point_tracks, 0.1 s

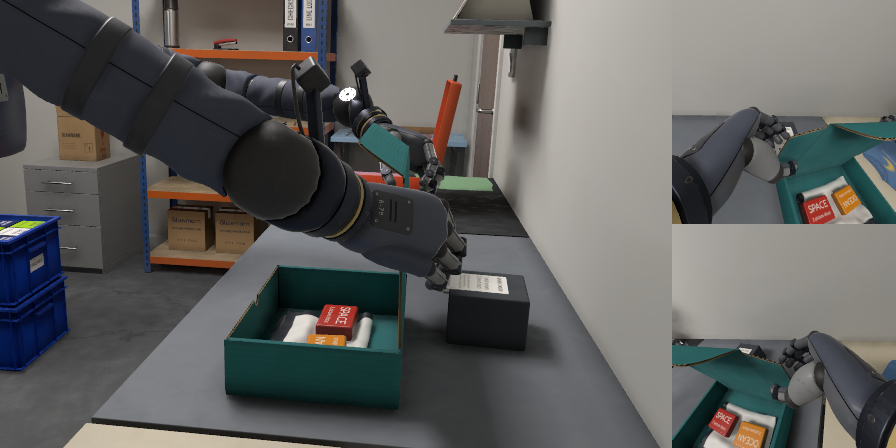R 70 21 664, 7 36 93, 99 4 -9, 35, tips 15 22 124, 21 72 125, 4 72 125, -13 73 121, -28 74 109. L 111 -66 1015, -11 75 -65, -99 -5 12, 35, tips 15 -22 125, 21 -72 125, 4 -72 125, -13 -73 122, -27 -75 109. Base. Camera 386, 3 -97 -24
0: (408.2, 196.7, 0.552)
1: (376.8, 242.8, 0.666)
2: (431.7, 245.3, 0.661)
3: (0.015, 0.022, 0.124)
4: (0.021, 0.072, 0.125)
5: (0.004, 0.072, 0.125)
6: (-0.013, 0.073, 0.121)
7: (-0.028, 0.074, 0.109)
10: (409.7, 129.4, 1.092)
11: (389.2, 179.9, 1.018)
12: (424.5, 181.3, 1.012)
13: (0.015, -0.022, 0.125)
14: (0.021, -0.072, 0.125)
15: (0.004, -0.072, 0.125)
16: (-0.013, -0.073, 0.122)
17: (-0.027, -0.075, 0.109)
base: (0.000, 0.000, 0.000)

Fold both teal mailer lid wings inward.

0: (407.5, 201.1, 0.560)
1: (376.5, 245.8, 0.674)
2: (431.0, 248.3, 0.669)
3: (0.016, 0.022, 0.124)
4: (0.021, 0.073, 0.125)
5: (0.004, 0.073, 0.125)
10: (409.3, 133.0, 1.087)
11: (388.5, 184.0, 1.012)
12: (424.4, 185.4, 1.006)
14: (0.021, -0.072, 0.126)
16: (-0.013, -0.074, 0.122)
